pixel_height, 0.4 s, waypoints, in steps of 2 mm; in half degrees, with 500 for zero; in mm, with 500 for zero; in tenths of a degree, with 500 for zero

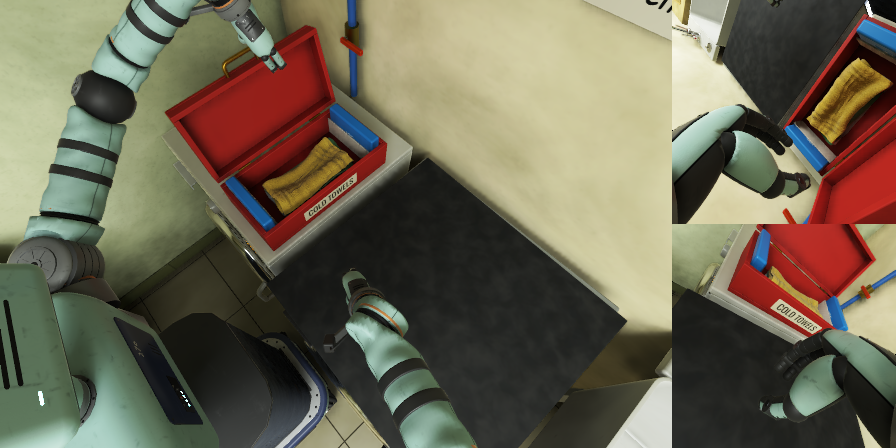R -10 701 175, 0 100 0, -23 0 97, 30, tips 13 18 105, 18 60 105, 3 61 105. L -172 457 592, -7 84 53, -70 -42 58, 34, tips 13 -16 105, 18 -63 105, 4 -63 105. Base. Camera 1693, -6 90 43, 100 7 0

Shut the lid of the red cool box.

R353294496500500500499t500499500i500501501m500500500 L232049599494503494501t500500500i500500501m500499500 B500500500
